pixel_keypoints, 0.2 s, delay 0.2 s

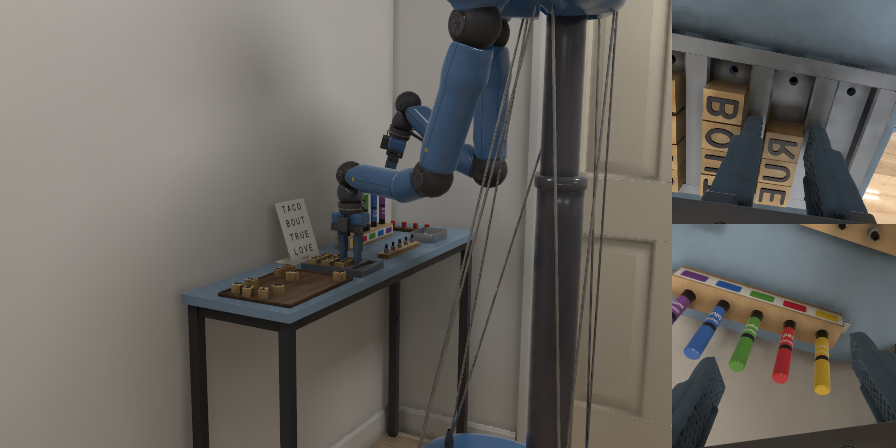R 156 -147 2442, -24 89 38, -11 36 -93, 94. L 39 89 2213, 0 98 19, 86 9 -50, 33. Base. Camera 531, 0 -98 -18

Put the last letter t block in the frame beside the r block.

L509470490517537490501534491 B500500500
